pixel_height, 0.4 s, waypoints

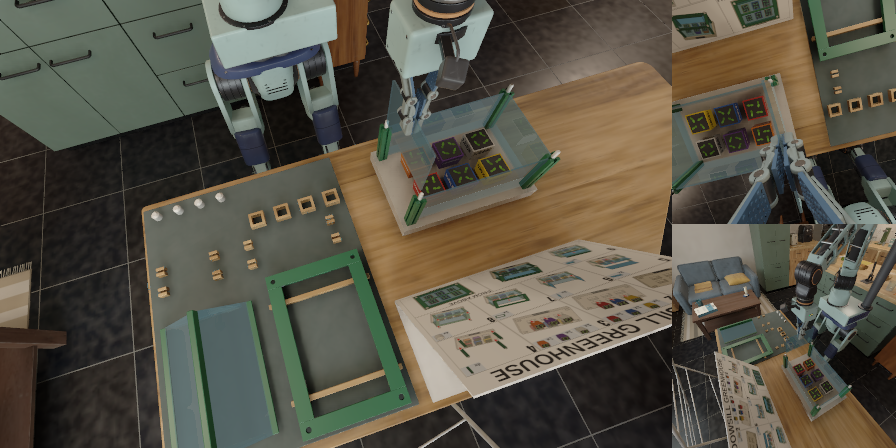R 102 413 340, 0 100 0, -95 0 -31, 2. Base. Camera 673, -4 93 37, 100 4 0

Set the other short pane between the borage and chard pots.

R405147184501502500498 B500500500
